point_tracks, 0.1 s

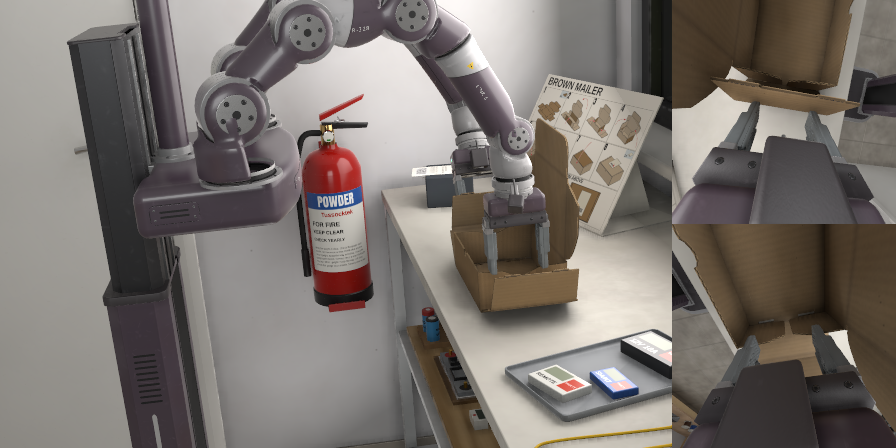R 310 66 1662, 11 95 30, 99 -12 2, 76. L 293 -28 1930, 13 98 -16, -99 12 -3, 67. Base. Camera 676, -10 -95 -30
0: (512.7, 194.1, 1.626)
1: (488.9, 265.0, 1.661)
2: (544.6, 257.9, 1.663)
10: (473.6, 150.3, 1.950)
11: (461.0, 211.6, 1.929)
12: (504.4, 206.1, 1.932)
base: (0.000, 0.000, 0.000)

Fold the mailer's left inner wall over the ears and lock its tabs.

0: (513.2, 202.6, 1.630)
1: (488.1, 272.8, 1.665)
2: (544.6, 266.3, 1.667)
10: (478.0, 151.1, 1.914)
11: (465.0, 213.5, 1.893)
12: (509.2, 208.1, 1.896)
